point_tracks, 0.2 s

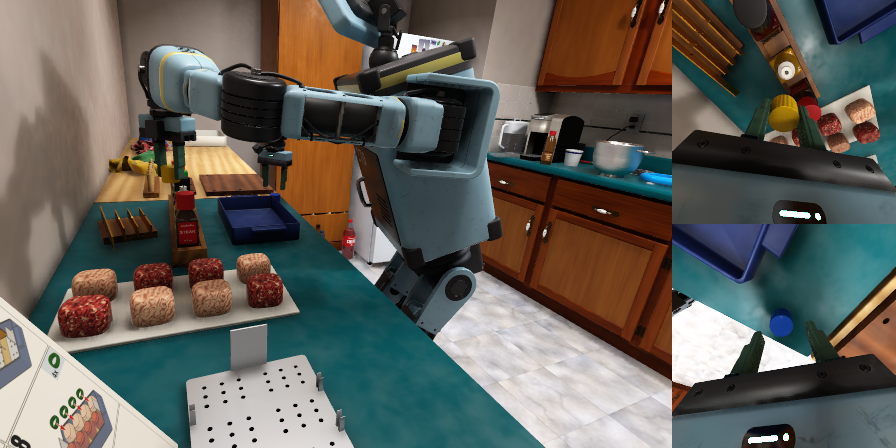R -218 -138 1314, -8 94 33, -93 -19 31, 58. L -365 -114 825, -7 94 33, 94 18 -31, 36. Base. Camera 378, 7 -94 -32
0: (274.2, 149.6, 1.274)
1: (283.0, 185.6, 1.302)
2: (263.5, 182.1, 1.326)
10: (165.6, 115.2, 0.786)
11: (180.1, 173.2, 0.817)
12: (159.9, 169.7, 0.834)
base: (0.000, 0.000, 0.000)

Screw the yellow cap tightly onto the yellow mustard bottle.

0: (274.2, 149.7, 1.274)
1: (283.1, 185.7, 1.302)
2: (263.6, 182.2, 1.326)
10: (169.4, 114.7, 0.794)
11: (185.5, 170.9, 0.836)
12: (162.4, 169.9, 0.831)
